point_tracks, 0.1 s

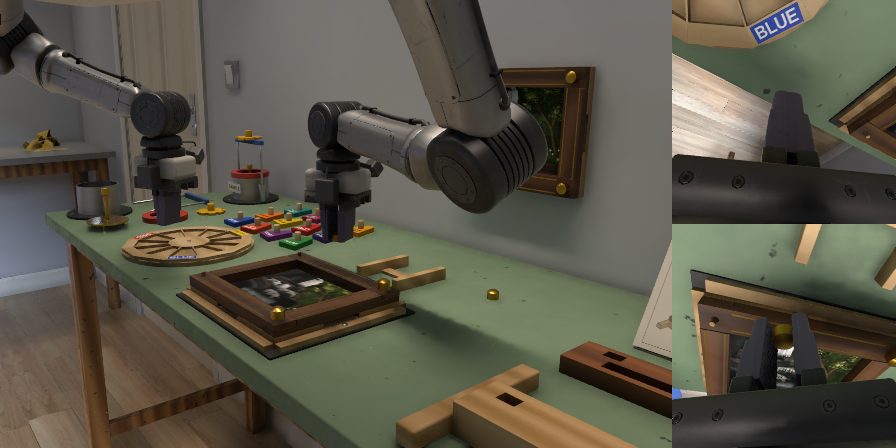R 3 13 975, 0 97 23, 89 11 -45, 17. L -285 -12 1021, 1 97 23, 88 11 -47, 0. Base. Camera 325, 0 -97 -23
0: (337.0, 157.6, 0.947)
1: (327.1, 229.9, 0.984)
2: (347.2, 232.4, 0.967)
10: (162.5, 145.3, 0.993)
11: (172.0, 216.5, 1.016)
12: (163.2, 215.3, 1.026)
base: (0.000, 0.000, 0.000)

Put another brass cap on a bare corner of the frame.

0: (310.9, 156.0, 0.969)
1: (304.5, 227.1, 1.003)
2: (319.1, 228.9, 0.990)
10: (162.4, 145.4, 0.993)
11: (171.9, 216.6, 1.016)
12: (163.1, 215.4, 1.026)
